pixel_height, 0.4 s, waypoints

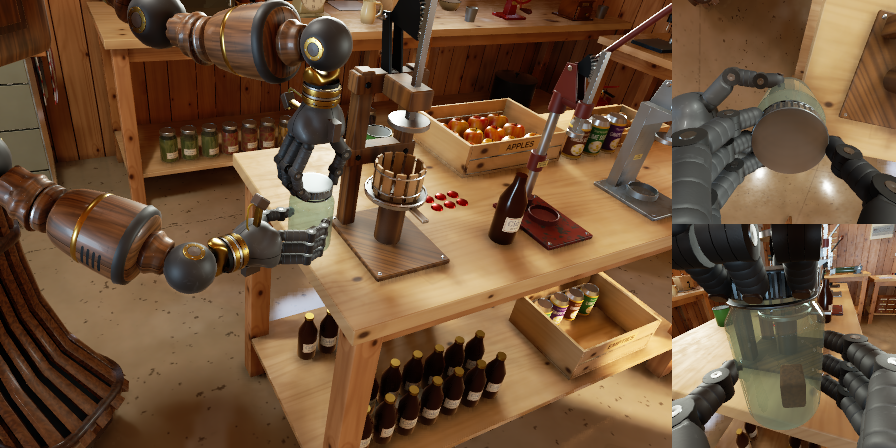R -2 536 772, 70 9 71, 71 0 -70, 68, tips 0 -47 145, 23 39 146, 0 39 146, -23 38 146. L 4 454 782, -2 100 1, 82 1 57, 60, tips 0 44 145, 23 -27 147, 0 -34 147, -23 -25 147. Camera 694, 6 56 82, 100 -10 0

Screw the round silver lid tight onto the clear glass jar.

R304223160500497499503t500498500i500502500m500502500r500502500 L311183238500502501485t500470494i500515496m500519496r500515496
